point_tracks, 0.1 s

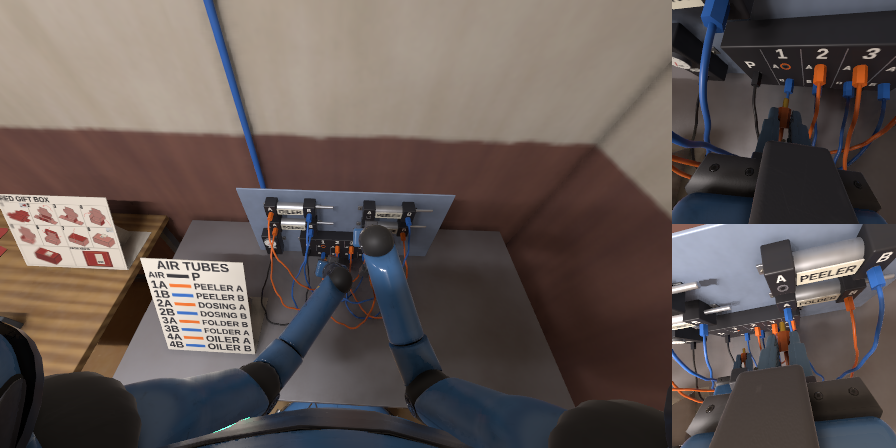R 97 35 806, 3 -2 100, 100 4 -3, 16. L -37 145 946, -21 -6 98, 95 23 21, 16. Base. Camera 1722, 0 -62 -78
0: (370.6, 237.3, 0.686)
1: (360.5, 234.1, 0.806)
2: (372.3, 234.6, 0.805)
10: (331.1, 270.7, 0.828)
11: (329.5, 264.0, 0.949)
12: (319.9, 262.0, 0.942)
base: (0.000, 0.000, 0.000)

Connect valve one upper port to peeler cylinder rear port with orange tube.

0: (370.1, 234.4, 0.700)
1: (362.8, 231.8, 0.821)
2: (369.3, 232.1, 0.820)
10: (329.6, 268.5, 0.853)
11: (326.3, 261.7, 0.972)
12: (321.0, 260.6, 0.968)
